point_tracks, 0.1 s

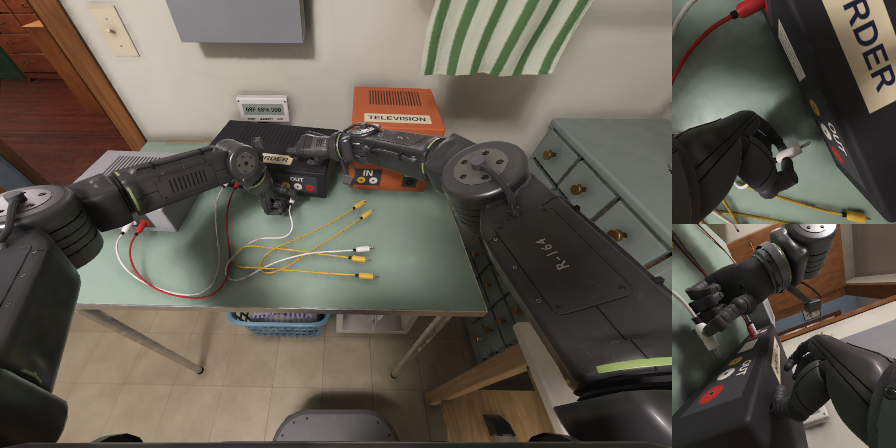R -90 -167 691, -39 12 91, -89 -28 -35, 12, tips 14 22 90, 14 58 91, 5 37 62, -8 34 55, -18 33 50. L -108 -57 687, 83 20 52, 54 -50 -68, 3, tips 14 -27 90, 15 -48 91, 5 -38 52, -9 -36 47, -18 -35 43. Base. Head 0 50. Camera 529, 0 -64 -77
0: (316.0, 141.2, 0.582)
1: (306.7, 162.0, 0.697)
2: (295.3, 157.5, 0.686)
3: (0.014, 0.022, 0.090)
4: (0.014, 0.058, 0.091)
5: (0.005, 0.037, 0.062)
6: (-0.008, 0.034, 0.055)
7: (-0.018, 0.033, 0.050)
10: (247.9, 188.8, 0.625)
11: (295.8, 198.7, 0.679)
12: (291.9, 203.6, 0.695)
13: (0.014, -0.027, 0.090)
14: (0.015, -0.048, 0.091)
15: (0.005, -0.038, 0.052)
16: (-0.009, -0.036, 0.047)
17: (-0.018, -0.035, 0.043)
base: (0.000, 0.000, 0.000)
head: (-0.002, 0.873)

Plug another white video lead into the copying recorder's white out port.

0: (316.0, 144.9, 0.590)
1: (307.1, 164.8, 0.705)
2: (295.5, 160.3, 0.694)
3: (0.015, 0.022, 0.090)
6: (-0.008, 0.033, 0.055)
7: (-0.017, 0.033, 0.049)
10: (249.3, 187.7, 0.634)
11: (296.2, 198.1, 0.689)
12: (292.9, 202.2, 0.702)
13: (0.015, -0.034, 0.087)
14: (0.017, -0.040, 0.087)
head: (0.000, 0.872)
